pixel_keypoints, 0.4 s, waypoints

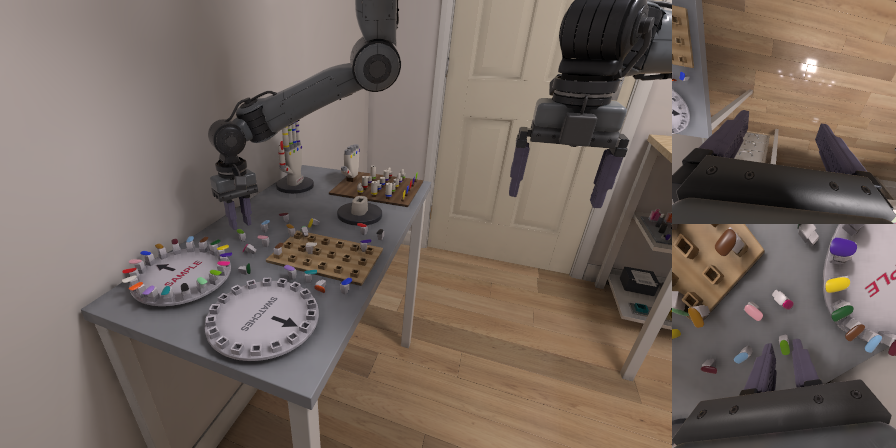R -237 -7 913, 2 88 47, -81 29 -52, 26. L 312 -47 528, 2 88 47, 92 17 -36, 94. Base. Camera 477, -2 -88 -47

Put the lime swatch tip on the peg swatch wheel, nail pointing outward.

R399444518409509510401512524 L740320500 B500500500
